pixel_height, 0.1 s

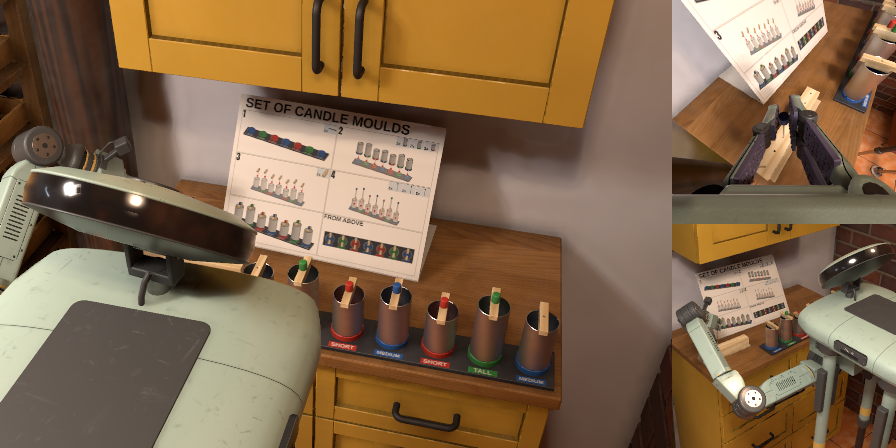R -298 860 1201, 75 61 25, 30 2 -95, 13. Camera 1017, 2 60 80, 100 -3 0

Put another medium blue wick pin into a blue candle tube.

R162192180500500500494
